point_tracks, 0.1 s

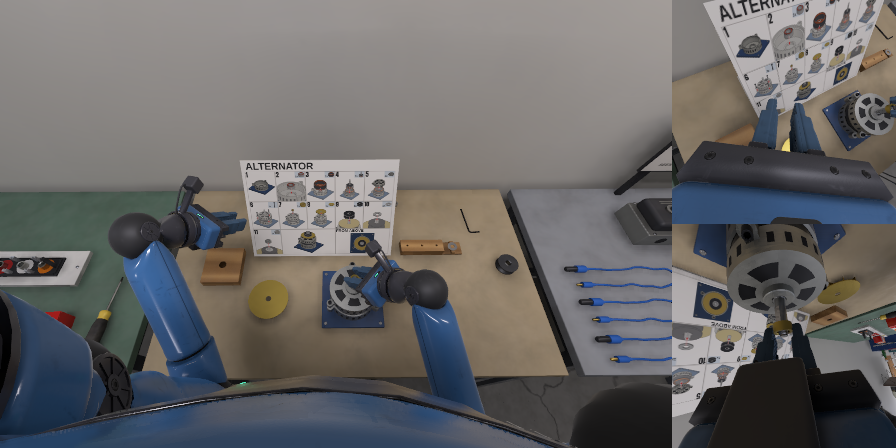R 45 128 732, -52 4 85, -63 66 -42, 23. L -229 -6 693, 42 -11 90, 81 50 -31, 20. Base. Camera 849, 0 -54 -84
0: (386.5, 282.5, 0.630)
1: (358.8, 269.9, 0.741)
2: (348.1, 282.8, 0.723)
10: (189.9, 226.9, 0.585)
11: (240.8, 224.9, 0.687)
12: (228.4, 216.1, 0.699)
base: (0.000, 0.000, 0.000)

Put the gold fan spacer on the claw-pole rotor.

0: (385.7, 285.1, 0.639)
1: (355.7, 275.6, 0.746)
2: (350.7, 281.6, 0.738)
10: (190.0, 226.8, 0.585)
11: (240.8, 224.9, 0.687)
12: (228.5, 216.1, 0.699)
